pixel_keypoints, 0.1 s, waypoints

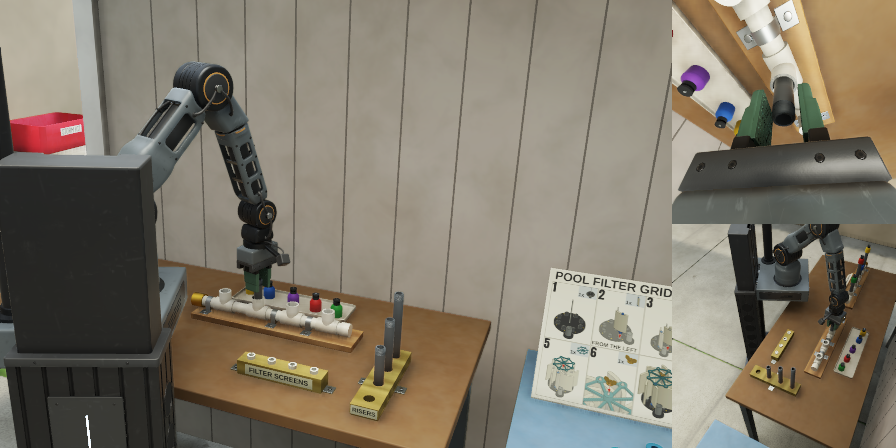R -195 149 1638, -3 95 32, -58 24 -78, 30. Base. Camera 774, 3 -95 -31

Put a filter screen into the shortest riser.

R420494483428559484414567484 B500500500
